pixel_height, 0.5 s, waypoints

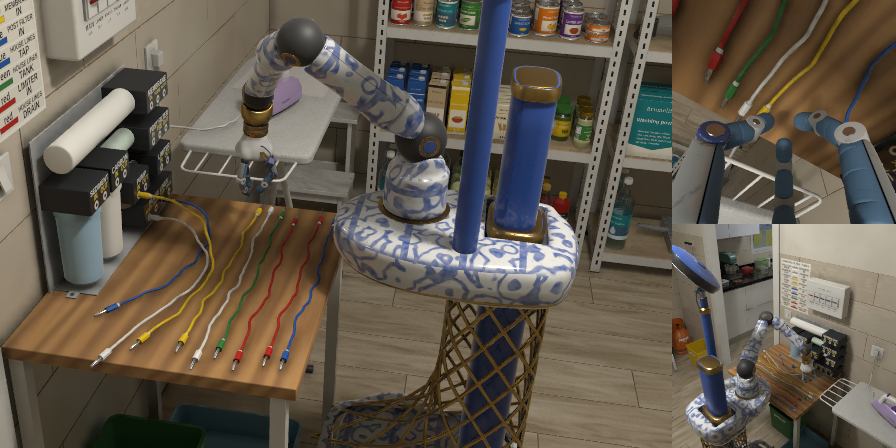R -164 971 1946, -6 100 7, -100 -6 2, 24, tips 0 -20 146, 17 10 147, -17 10 147. Base. Camera 1075, 2 48 88, 100 -4 0

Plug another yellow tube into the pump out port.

R261192079491521494500t500500500i500500500m500500500
